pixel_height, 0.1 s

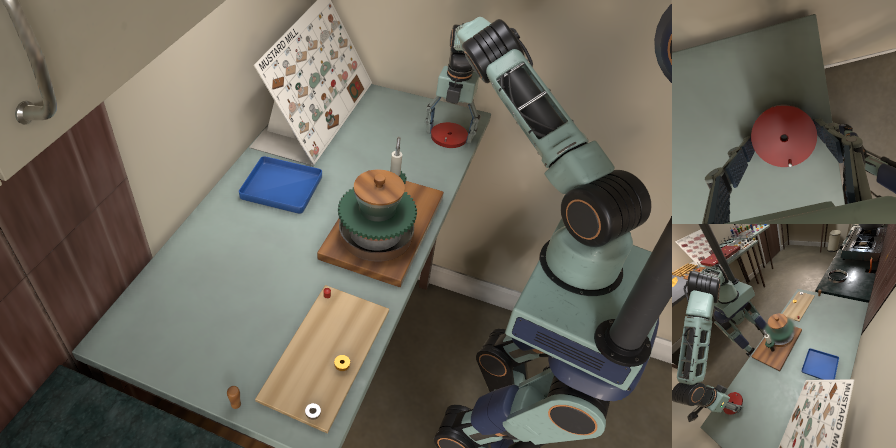R 314 1054 1382, 0 100 0, 93 0 -37, 99. Base. Camera 1070, 0 72 70, 100 0 0

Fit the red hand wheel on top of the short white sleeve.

R449129024500500500491 B500500500
